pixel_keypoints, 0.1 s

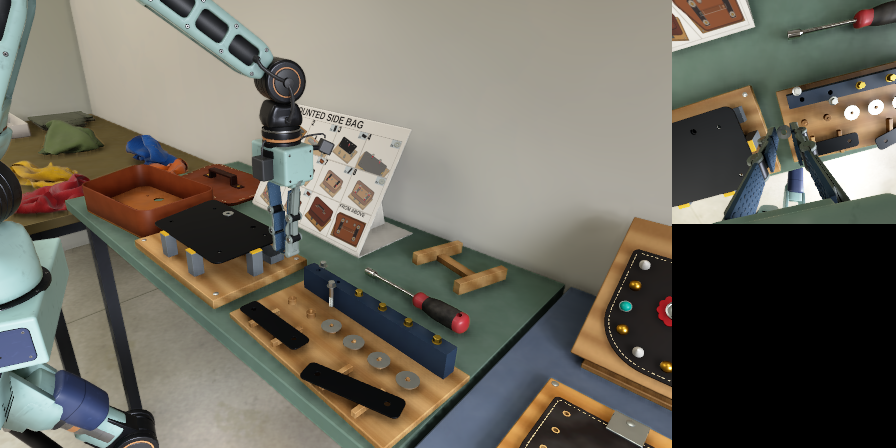R -91 32 812, -1 91 41, 68 31 -66, 23. Base. Camera 477, 2 -91 -41

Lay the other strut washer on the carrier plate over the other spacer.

R435412548432499543443508549 B500500500
